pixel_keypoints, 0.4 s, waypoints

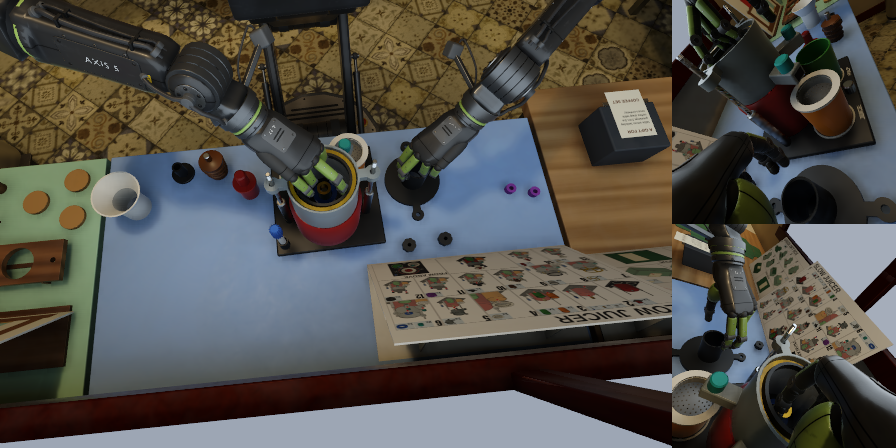R -45 -99 603, 14 24 96, 86 46 -24, 81, tips 15 -12 123, 22 49 121, 4 118 123, -11 46 116, -28 76 109. L 172 -127 711, 2 28 96, 84 -53 14, 69, tips 14 -5 124, 23 -88 126, 6 -89 125, -10 -41 66, -21 -39 60. Base. Camera 1513, -2 -29 -96

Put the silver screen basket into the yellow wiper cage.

R455361502447394503500432500t500496499i500518502m497497500r499516503l500511500 L598357500t500500500i500500500m500500500l500500500 B500500500
